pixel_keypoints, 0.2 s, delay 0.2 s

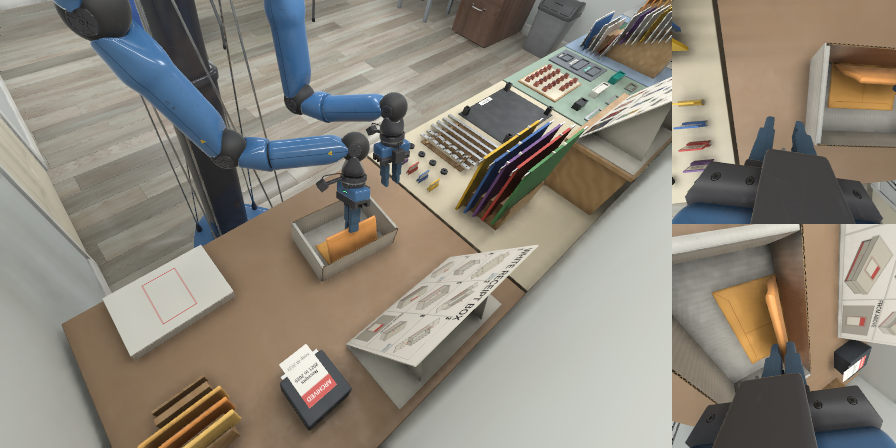R 44 7 990, -1 90 44, 51 38 -77, 9. L 165 -134 1076, 6 78 62, -90 31 -30, 28. Base. Camera 914, 7 -58 -81

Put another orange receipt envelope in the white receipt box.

R517459523503498555519524521 L554378500 B500500500
